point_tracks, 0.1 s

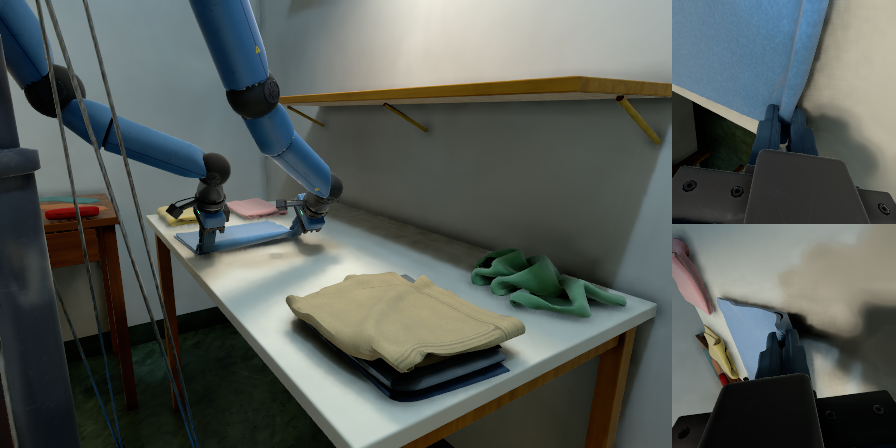R -112 17 1220, -41 47 78, 35 87 -34, 5. L -327 52 1092, -25 77 59, 48 63 -62, 12. Base. Camera 350, 0 -97 -25
0: (311.0, 207.8, 1.127)
1: (293.9, 225.0, 1.225)
2: (296.7, 232.9, 1.216)
10: (208.9, 205.7, 1.022)
11: (207.2, 247.8, 1.082)
12: (203.4, 239.3, 1.102)
base: (0.000, 0.000, 0.000)

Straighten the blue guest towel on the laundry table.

0: (310.8, 206.5, 1.126)
1: (293.1, 222.2, 1.226)
2: (297.2, 233.5, 1.214)
10: (208.6, 205.3, 1.022)
11: (207.8, 249.5, 1.078)
12: (202.6, 238.0, 1.106)
